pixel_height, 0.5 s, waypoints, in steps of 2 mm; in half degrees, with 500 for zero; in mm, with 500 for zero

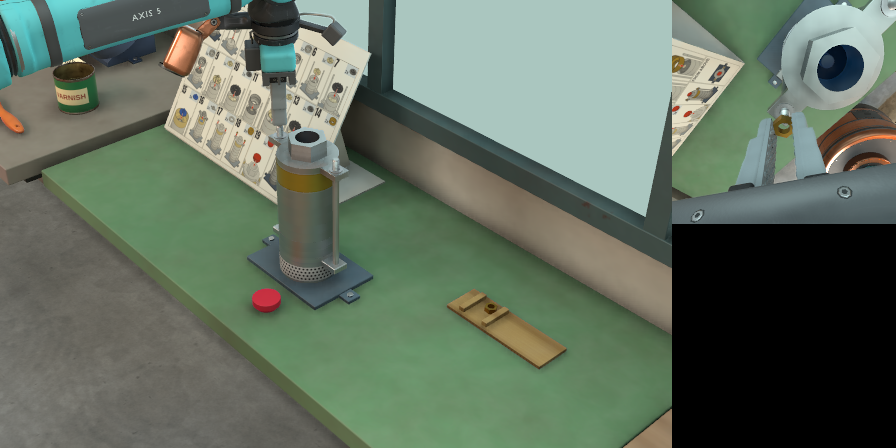R -84 726 1338, 0 100 0, 10 0 -99, 16. Camera 1779, 0 57 82, 100 0 0

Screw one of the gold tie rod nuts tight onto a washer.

R279119520500500500494
